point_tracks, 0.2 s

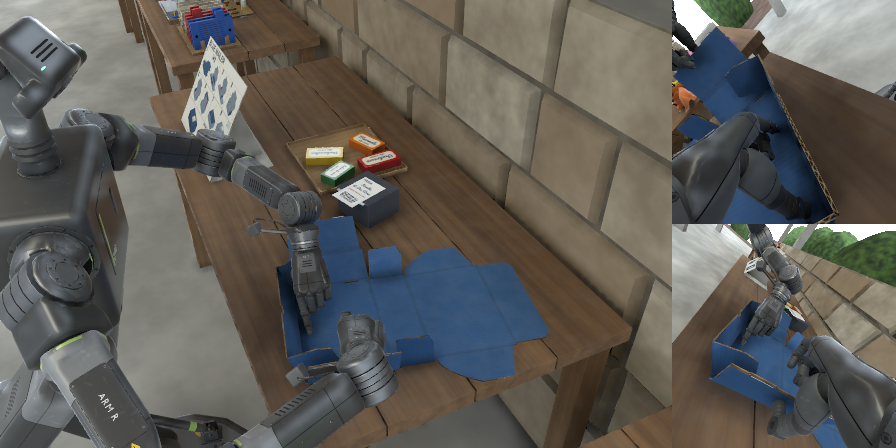R 27 230 1096, 4 54 84, -9 -84 54, 30, tips 15 16 107, 16 78 108, 6 44 74, -10 40 66, -22 39 60. L -63 184 1344, 6 79 62, -14 -60 78, 73, tips 15 12 122, 15 -107 123, 6 -44 74, -10 -40 66, -21 -39 60. Base. Camera 973, -6 -79 -61
0: (349.4, 326.7, 0.995)
1: (352.0, 367.4, 1.082)
2: (349.0, 340.4, 1.109)
3: (0.015, 0.016, 0.107)
4: (0.016, 0.078, 0.108)
5: (0.006, 0.044, 0.074)
6: (-0.010, 0.040, 0.066)
7: (-0.022, 0.039, 0.060)
10: (300.2, 267.0, 1.270)
11: (303.5, 293.4, 1.381)
12: (307.9, 323.9, 1.308)
13: (0.015, 0.012, 0.122)
14: (0.015, -0.107, 0.123)
15: (0.006, -0.044, 0.074)
16: (-0.010, -0.040, 0.066)
17: (-0.021, -0.039, 0.060)
base: (0.000, 0.000, 0.000)

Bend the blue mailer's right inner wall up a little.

0: (348.0, 317.9, 1.000)
1: (350.9, 360.7, 1.085)
2: (348.0, 334.3, 1.113)
3: (0.016, 0.016, 0.107)
6: (-0.010, 0.040, 0.067)
7: (-0.021, 0.039, 0.060)
10: (299.9, 270.1, 1.276)
11: (302.9, 296.9, 1.385)
12: (307.2, 326.3, 1.314)
13: (0.019, 0.008, 0.123)
14: (0.015, -0.112, 0.120)
